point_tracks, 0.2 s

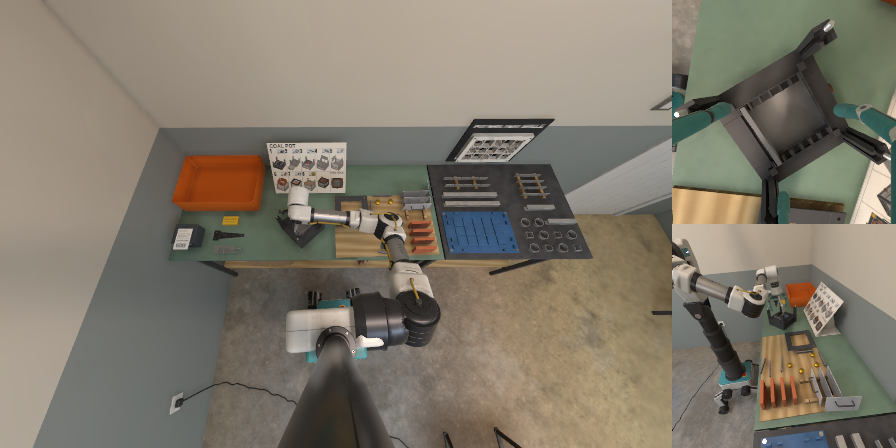R -176 -19 1149, -10 29 95, 27 -91 30, 136, tips 0 -74 200, 62 35 200, -67 39 199. Base. Camera 1976, 0 -39 -92
0: (299.5, 211.4, 1.035)
1: (295.8, 233.4, 1.125)
2: (305.4, 205.7, 1.173)
3: (0.000, -0.074, 0.200)
4: (0.062, 0.035, 0.200)
5: (-0.067, 0.039, 0.199)
base: (0.000, 0.000, 0.000)

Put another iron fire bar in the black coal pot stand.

0: (304.1, 205.8, 0.987)
1: (301.2, 230.2, 1.075)
2: (308.9, 200.5, 1.125)
3: (0.000, -0.075, 0.200)
4: (0.065, 0.038, 0.200)
5: (-0.066, 0.038, 0.199)
